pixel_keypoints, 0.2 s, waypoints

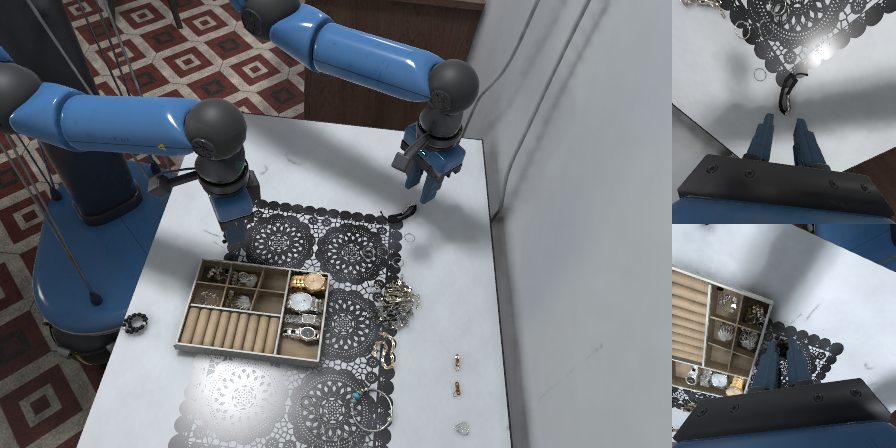R -164 11 818, -7 58 81, -41 -76 50, 15. L 149 -63 904, -6 58 81, -59 -68 44, 30. Camera 745, 6 -58 -81

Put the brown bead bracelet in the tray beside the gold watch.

R410466479420547482412526479 L598373500
